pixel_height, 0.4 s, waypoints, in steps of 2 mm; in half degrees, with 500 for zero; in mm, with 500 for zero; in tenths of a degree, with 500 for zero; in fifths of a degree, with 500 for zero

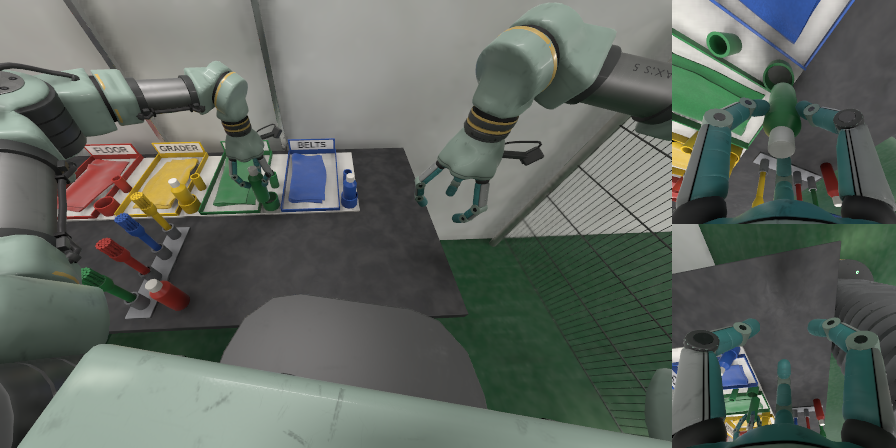R 215 325 307, 0 100 0, -59 0 -80, 62, tips 0 -39 146, 33 20 146, -34 19 146. L -226 429 491, 0 100 0, 91 0 -41, 36, tips 0 24 147, 23 -14 146, -23 -14 147. Base. Head 8 52. Camera 1384, 0 79 61, 100 0 0

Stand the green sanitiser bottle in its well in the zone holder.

R443201530500500500501t500500500i500500500m500500500 L262175476501500500486t500486494i485508494m517511492 B500499500
